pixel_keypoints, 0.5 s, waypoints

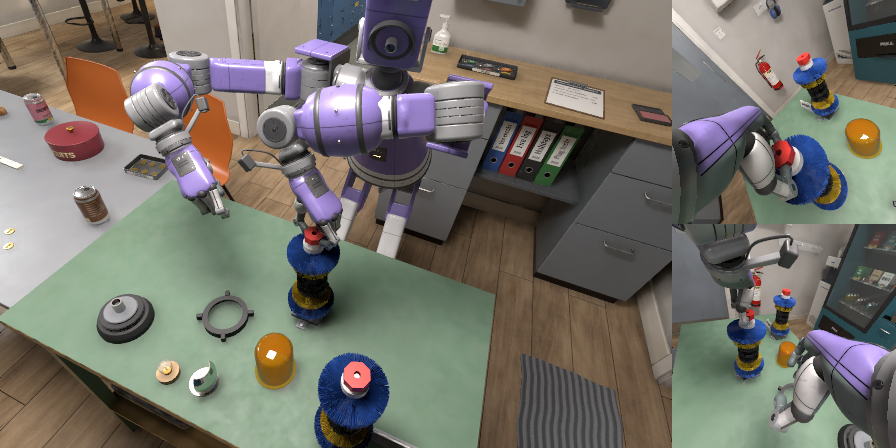R -227 -38 755, 29 57 77, 38 67 -64, 30, tips 16 16 107, 16 78 108, 6 44 75, -10 40 66. L -42 30 717, -8 71 70, -74 -51 44, 19, tips 16 -23 107, 17 -71 109, 6 -44 74, -10 -40 66. Base. Camera 776, 8 -71 -70

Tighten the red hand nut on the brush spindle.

R355411499387458502392483497t500501499i500500500m500500500r500500500 L480451499474516496482527503t501491496i502512494m500500496r500500496 B500500500
